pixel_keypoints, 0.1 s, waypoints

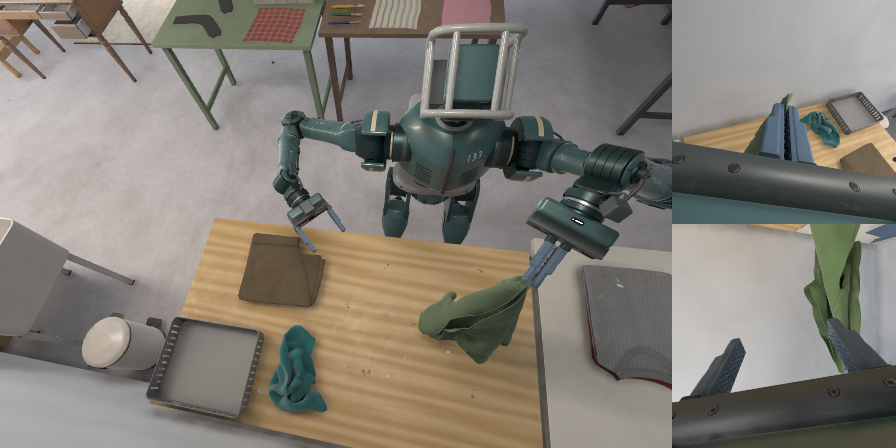R -24 38 947, 59 78 -21, 81 -56 20, 90. L 321 88 550, -51 85 14, -77 -53 35, 3. Base. Camera 2035, -11 -43 -90

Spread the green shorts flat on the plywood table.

R466470500475536499506503501 L739486500689574499699583502 B500500500
